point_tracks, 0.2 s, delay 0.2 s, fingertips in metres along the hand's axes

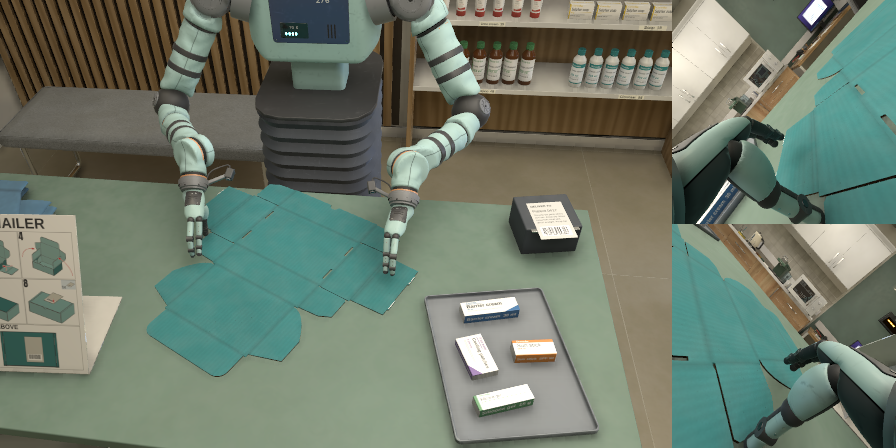R -300 40 1389, 4 92 40, 0 40 -92, 81, tips 12 -12 103, 18 89 104, 3 90 105. L 117 75 1323, -3 92 39, 20 -37 90, 81, tips 14 12 102, 18 -89 104, 3 -90 105. Base. Camera 967, -4 -75 -67
0: (193.0, 190.6, 1.341)
1: (204.4, 231.8, 1.435)
2: (195.5, 251.0, 1.342)
3 thumb: (0.012, -0.012, 0.103)
4 index: (0.018, 0.089, 0.104)
5 middle: (0.003, 0.090, 0.105)
10: (393.7, 205.7, 1.277)
11: (392.9, 248.7, 1.369)
12: (387.1, 268.9, 1.278)
13 thumb: (0.014, 0.012, 0.102)
14 index: (0.018, -0.089, 0.104)
15 middle: (0.003, -0.090, 0.105)
base: (0.000, 0.000, 0.000)

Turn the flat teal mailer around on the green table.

0: (182.4, 208.7, 1.299)
1: (193.1, 255.8, 1.377)
2: (180.5, 270.7, 1.289)
3 thumb: (0.012, -0.008, 0.104)
10: (384.7, 191.5, 1.315)
11: (385.8, 230.6, 1.414)
12: (375.7, 252.0, 1.329)
13 thumb: (0.015, 0.011, 0.103)
15 middle: (0.003, -0.089, 0.105)
